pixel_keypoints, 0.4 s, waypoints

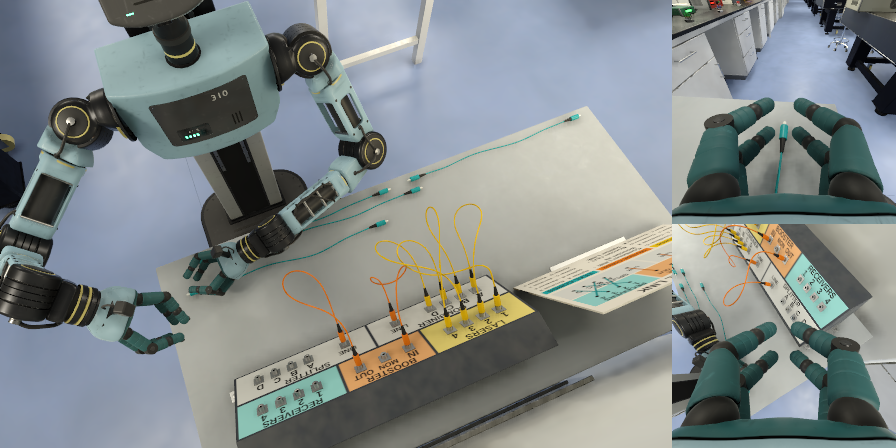R -274 176 778, 72 36 59, -14 91 -38, 14, tips 19 -15 131, 19 15 131, -19 14 131, -19 -15 131. L -321 134 1059, -84 51 16, -43 -82 37, 19, tips 19 18 131, 19 -18 131, -19 -18 131, -19 17 131. Base. Camera 1075, -3 -39 -92

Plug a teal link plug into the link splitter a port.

R266627500341642499335666501t500500500i500500500m500500500r500500500 L403547505360577504364595506t500500500i500501500m500500500r500500500 B500500500
